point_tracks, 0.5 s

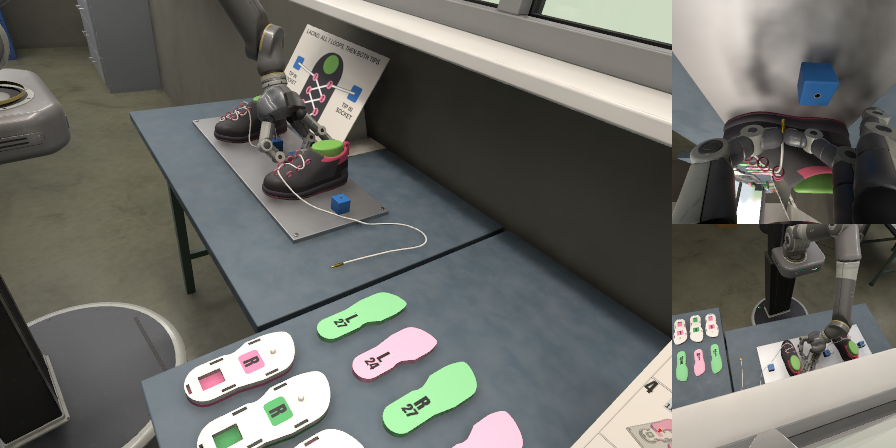R -105 -154 1011, 21 96 17, 84 -27 48, 0, tips 0 -13 158, 30 108 170, 0 9 161, -30 111 168. Base. Camera 532, 9 -81 -58
0: (280.2, 110.4, 0.991)
1: (288.2, 160.8, 1.006)
2: (295.5, 159.2, 1.015)
3: (0.000, -0.013, 0.158)
4: (0.030, 0.108, 0.170)
5: (0.000, 0.009, 0.161)
6: (-0.030, 0.111, 0.168)
base: (0.000, 0.000, 0.000)

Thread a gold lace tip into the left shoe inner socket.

0: (282.3, 106.3, 0.949)
1: (285.9, 156.6, 1.006)
2: (292.9, 154.3, 1.015)
3: (0.000, -0.005, 0.153)
5: (0.000, -0.005, 0.152)
6: (-0.030, 0.099, 0.174)
